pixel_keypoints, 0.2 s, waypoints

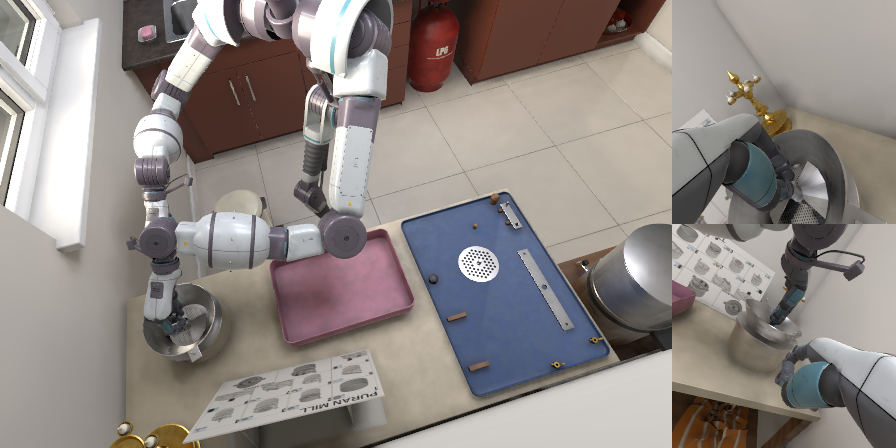R -508 84 1181, 8 71 70, -7 71 -70, 0, tips 45 96 117, 40 136 150, 8 50 80. L -431 252 1019, 10 57 81, 11 -82 56, 0, tips 21 -46 153, 30 -61 154, 6 -71 154. Base. Camera 1113, -9 -50 -86

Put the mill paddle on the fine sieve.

R322498500t500500500i500499500m500500500 L319610500343630503340645498t500501500i500499500m500499500 B500500500
